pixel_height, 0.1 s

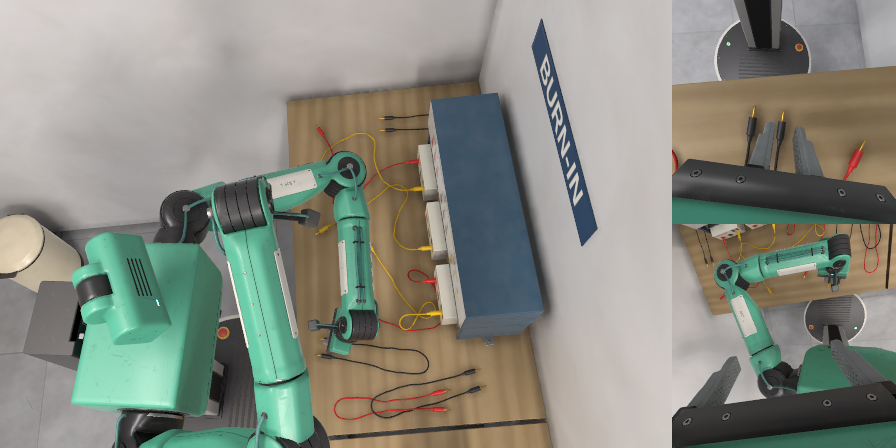R -194 961 403, -2 97 26, 6 26 -96, 110. L -136 1553 333, -42 91 8, 20 1 98, 23. Base. Camera 1611, -7 92 39, 100 8 0

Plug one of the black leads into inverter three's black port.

R266224650 L329336051500499500500 B500500500
